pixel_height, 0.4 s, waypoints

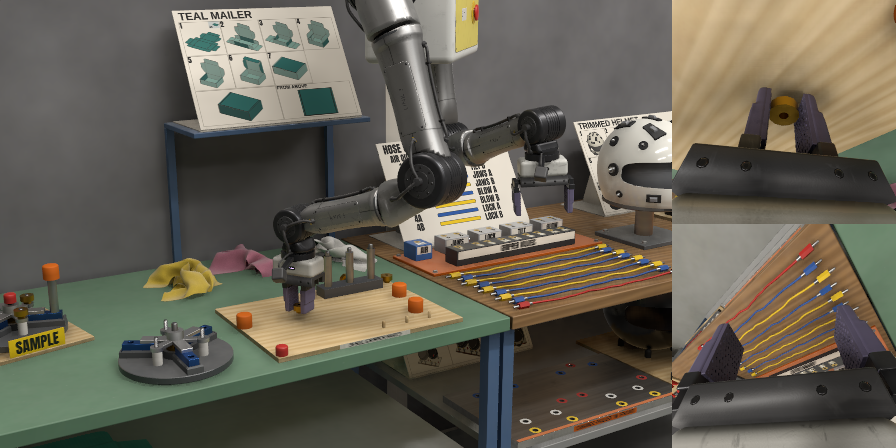R 423 451 1875, 6 100 3, -100 5 5, 94. L -87 632 1804, 0 100 0, -86 1 50, 27. Base. Camera 672, 0 25 97, 100 2 0

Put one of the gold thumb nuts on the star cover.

L271289089500500500473 B500500500
